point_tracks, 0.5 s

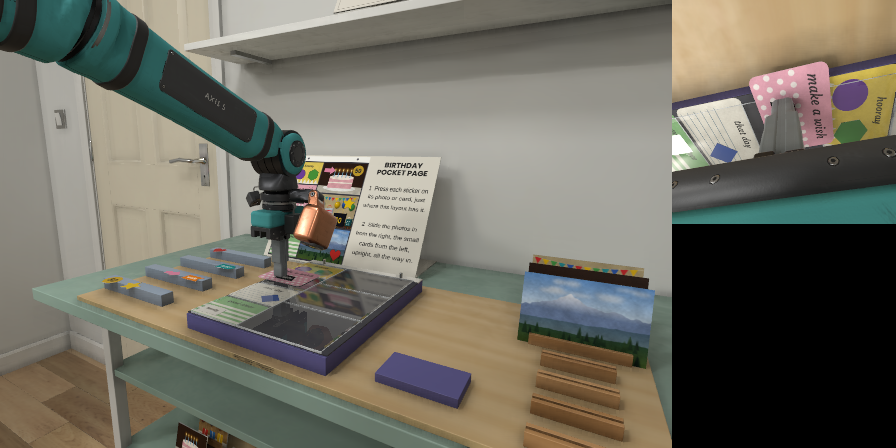R -108 89 782, -1 98 18, 52 -15 84, 0. Camera 288, 0 -98 -19
0: (278.3, 207.8, 0.760)
1: (276.2, 270.0, 0.774)
2: (282.7, 267.4, 0.791)

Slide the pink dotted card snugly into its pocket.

0: (272.1, 200.9, 0.782)
1: (263.6, 264.1, 0.778)
2: (283.1, 257.0, 0.829)
